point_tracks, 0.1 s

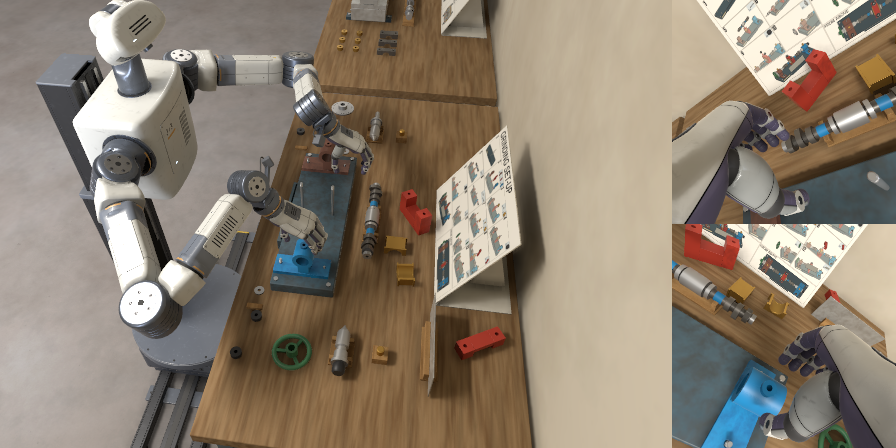R -82 37 1312, 0 61 79, 99 10 -8, 59, tips 15 10 125, 21 84 125, 4 84 126, -12 84 121, -28 86 109. L 40 -153 1499, -1 68 74, -100 1 -2, 60, tips 15 -10 125, 21 -84 126, 4 -85 125, -12 -85 121, -28 -87 109. Base. Camera 1145, 0 -68 -74
0: (298.3, 206.7, 1.217)
1: (285.3, 236.4, 1.315)
2: (317.2, 239.7, 1.308)
3: (0.015, 0.010, 0.125)
4: (0.021, 0.084, 0.125)
5: (0.004, 0.084, 0.126)
6: (-0.012, 0.084, 0.121)
7: (-0.028, 0.086, 0.109)
10: (350.8, 133.8, 1.411)
11: (335.1, 168.2, 1.498)
12: (363.7, 168.0, 1.500)
13: (0.015, -0.010, 0.125)
14: (0.021, -0.084, 0.126)
15: (0.004, -0.085, 0.125)
16: (-0.012, -0.085, 0.121)
17: (-0.028, -0.087, 0.109)
base: (0.000, 0.000, 0.000)

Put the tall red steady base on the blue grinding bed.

0: (298.3, 206.7, 1.216)
1: (285.3, 236.4, 1.315)
2: (317.1, 239.7, 1.308)
4: (0.022, 0.084, 0.126)
6: (-0.013, 0.085, 0.122)
7: (-0.028, 0.087, 0.109)
10: (371.2, 140.5, 1.403)
11: (354.9, 176.0, 1.488)
12: (383.0, 173.4, 1.495)
15: (0.004, -0.084, 0.125)
16: (-0.013, -0.085, 0.121)
